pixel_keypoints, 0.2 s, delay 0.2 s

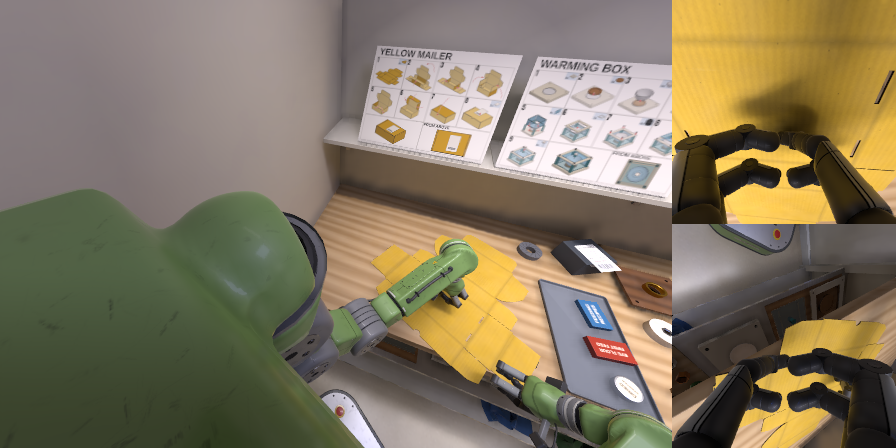R 418 407 579, -25 26 93, -73 -69 0, 0, tips 0 0 147, 18 11 108, -18 11 108, -18 -11 108. L 367 240 774, 20 61 76, -63 -51 58, 0, tips 0 -2 146, 18 -11 108, -18 -11 108, -18 11 108. Base. Head 54 46. Camera 742, 0 -69 -72

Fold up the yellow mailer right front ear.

R705768538657739530653731530t500500500i500501501m500500500r500500500 L610583510600601512608610504t502510505i500500500m500500500r500500501 B500500500
